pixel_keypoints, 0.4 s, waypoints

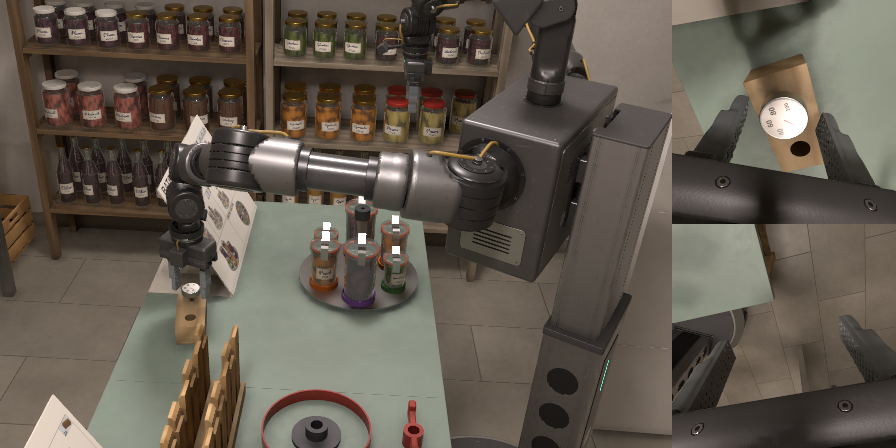R 197 -322 1965, -3 87 50, 3 -50 87, 92. L -306 134 1578, -4 87 50, 91 23 -33, 60. Base. Camera 993, 4 -87 -50

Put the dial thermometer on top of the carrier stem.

R577249500 L352521500361596505349590495 B500500500
